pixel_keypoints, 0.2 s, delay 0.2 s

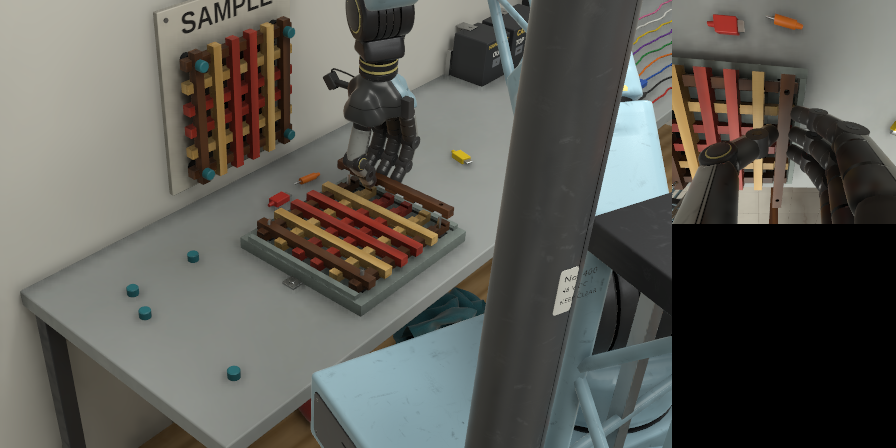R 66 -88 1485, 1 81 59, 64 -46 62, 12, tips 0 -19 175, 30 16 178, 0 16 178, -30 15 178. Camera 1676, 2 -83 -56

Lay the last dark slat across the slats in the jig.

R540327502535428504543420500t500509497i500496498m500497499r500495498
